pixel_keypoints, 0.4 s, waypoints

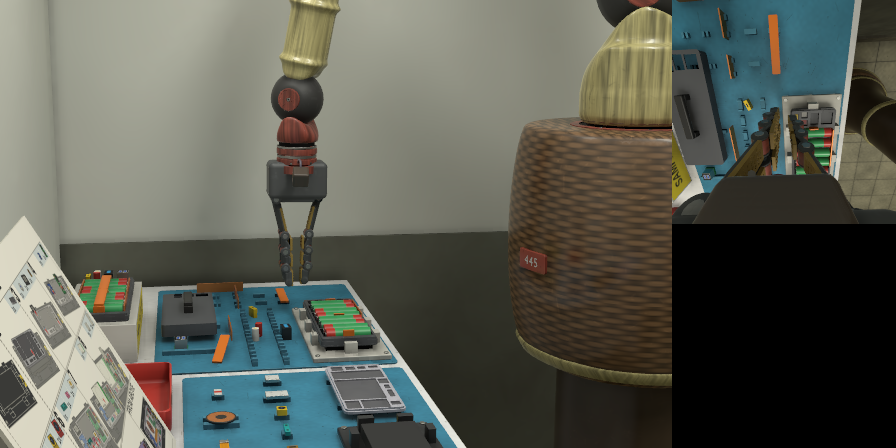R -65 77 1602, -2 98 18, 99 -1 16, 12. Base. Camera 1270, 0 -98 -18

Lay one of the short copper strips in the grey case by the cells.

R402467545394572544413571544 B500500500
